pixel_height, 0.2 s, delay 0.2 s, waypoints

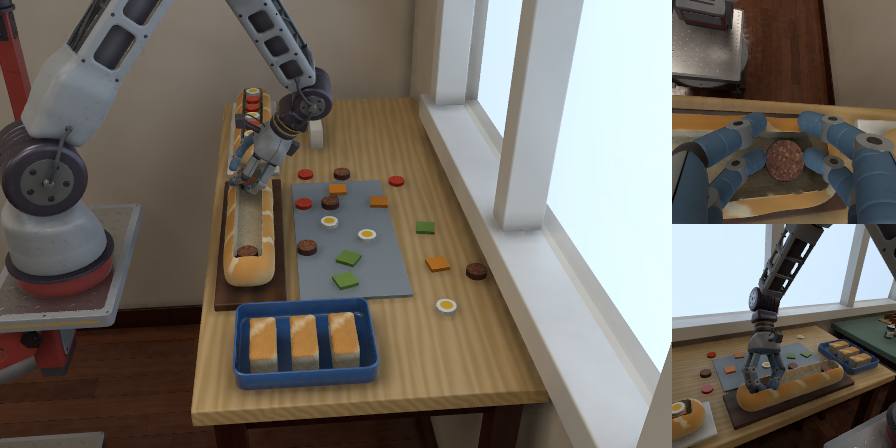R -194 698 1287, -59 79 17, -9 -27 96, 25, tips 18 -22 146, 18 20 146, -18 24 146, -18 -24 146. Base. Camera 779, 0 54 84, 100 0 0

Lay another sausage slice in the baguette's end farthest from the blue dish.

R241175081500500500516t500494500i500509501m500504500r500496500 B500499500
